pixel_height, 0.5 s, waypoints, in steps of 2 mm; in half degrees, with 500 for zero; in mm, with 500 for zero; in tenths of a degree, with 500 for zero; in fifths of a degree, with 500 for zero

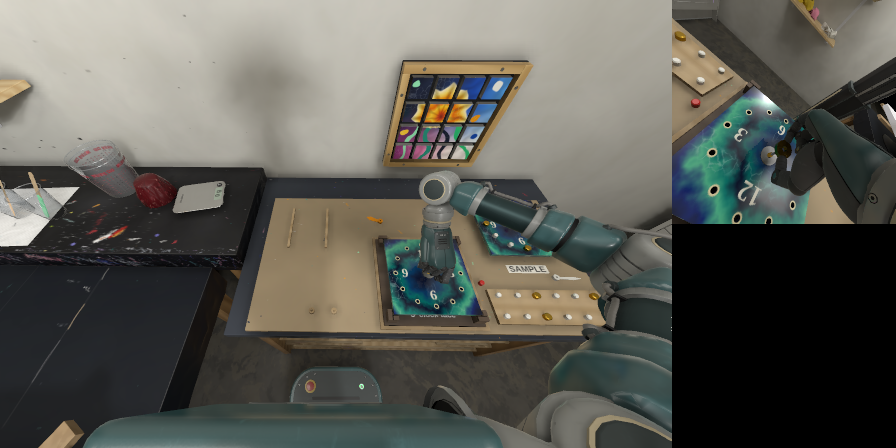R 249 549 252, -1 100 0, 8 0 -100, 12, tips 17 28 106, 18 65 107, 6 45 63, -11 43 56, -22 42 51. Base. Head 0 54. Camera 1441, 0 81 59, 100 0 0

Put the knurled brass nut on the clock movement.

R430268443500500500488t500504498i500495498m500499501r500500500l501500501 B500500500 E500500
